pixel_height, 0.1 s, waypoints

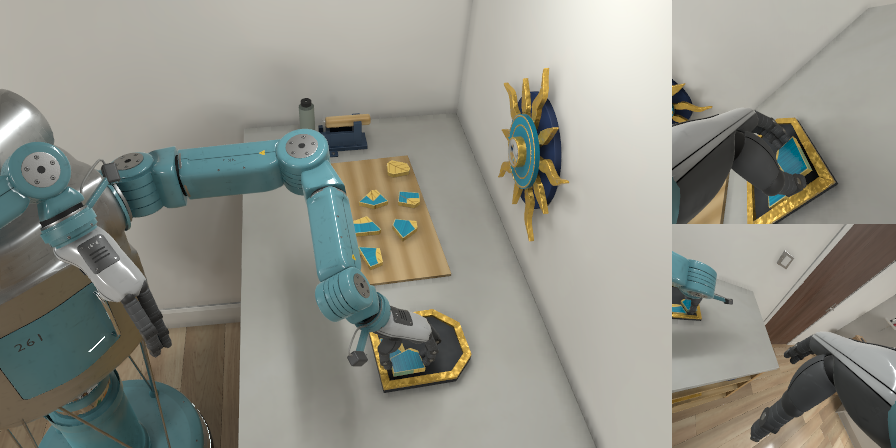R -278 647 490, 0 100 0, 71 0 -71, 96, tips 15 -12 123, 21 106 124, 4 106 125. L 105 923 598, 1 100 0, -97 1 -22, 51, tips 15 -14 124, 24 -80 126, 6 -80 125. Camera 966, -1 70 71, 100 2 0

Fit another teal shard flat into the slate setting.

R135316319 L405360038500501501486t500494500i500504500m500503500
